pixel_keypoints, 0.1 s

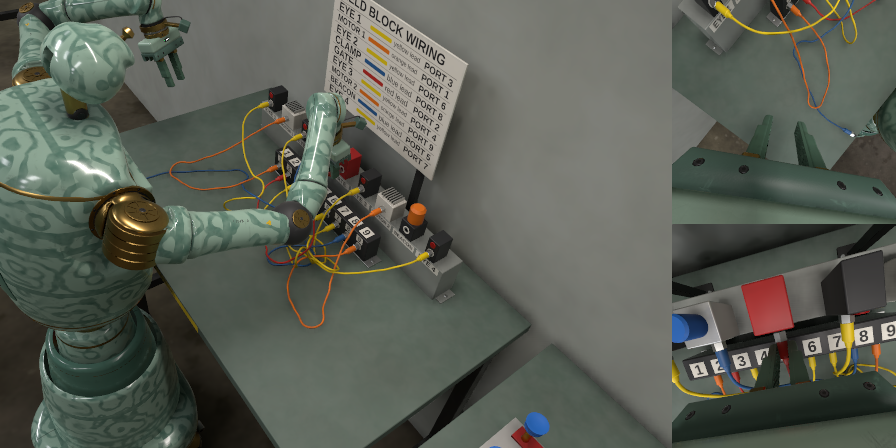R -10 -135 1465, 6 59 80, 60 62 -51, 13. L -427 -385 1517, 20 78 60, -44 61 -66, 32. Base. Camera 1937, 12 -69 -71

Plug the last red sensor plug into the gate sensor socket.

R493370501494417499499424503 L323217501333289500345276500
